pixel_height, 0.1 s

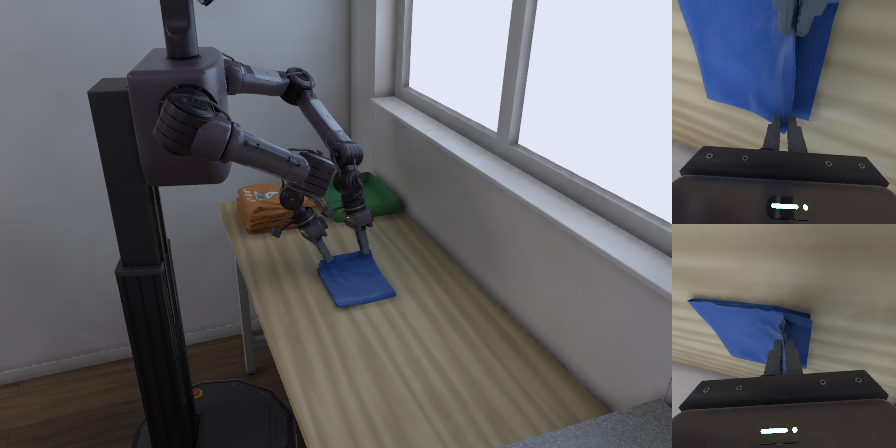R -33 837 1438, 47 88 -10, -33 28 90, 4. L 74 837 1480, 23 95 -21, -34 28 90, 9. Base. Camera 892, -1 45 89, 100 1 0

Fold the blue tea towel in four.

R326259041498499499497 L363251042497500499495 B500500500
